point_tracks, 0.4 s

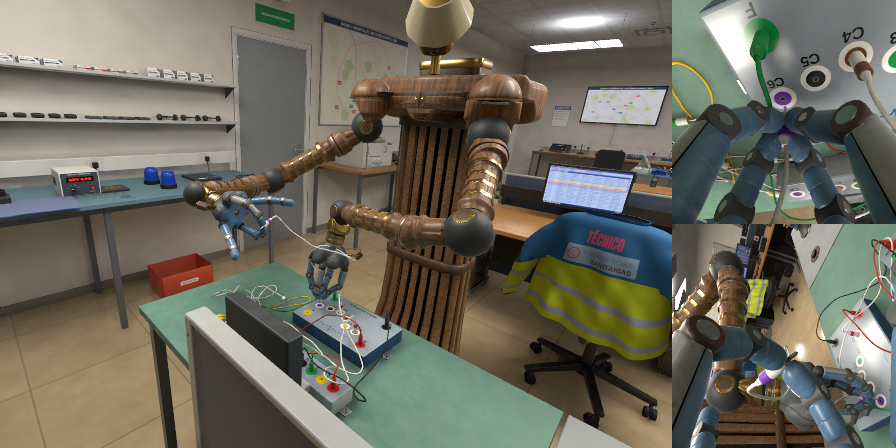R -202 8 991, 85 36 -39, 3 69 72, 4, tips 0 -11 162, 123 0 175, 0 12 162, -116 0 177. L -53 228 1146, -26 94 20, 92 31 -25, 5, tips 0 15 178, 13 0 178, 1 -10 178, -12 0 177. Base. Camera 661, 5 -95 -30
0: (233.3, 211.0, 1.037)
1: (263.4, 222.8, 0.982)
2: (264.9, 228.5, 0.999)
3: (0.000, -0.011, 0.162)
4: (0.123, 0.000, 0.175)
5: (0.000, 0.012, 0.162)
6: (-0.116, 0.000, 0.177)
10: (328.3, 258.5, 1.122)
11: (322.4, 293.4, 1.143)
12: (315.5, 290.7, 1.150)
13: (0.000, 0.015, 0.178)
14: (0.013, 0.000, 0.178)
15: (0.001, -0.010, 0.178)
16: (-0.012, 0.000, 0.177)
base: (0.000, 0.000, 0.000)

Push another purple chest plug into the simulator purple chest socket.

0: (233.8, 213.2, 1.037)
1: (263.9, 225.9, 0.984)
2: (265.2, 230.7, 0.998)
3: (0.000, 0.003, 0.150)
4: (0.129, 0.000, 0.171)
5: (-0.002, -0.010, 0.144)
10: (328.2, 258.7, 1.123)
11: (321.6, 293.3, 1.145)
12: (316.1, 291.1, 1.150)
13: (0.000, -0.009, 0.162)
14: (-0.020, 0.000, 0.153)
15: (0.000, 0.023, 0.153)
16: (0.020, 0.000, 0.153)
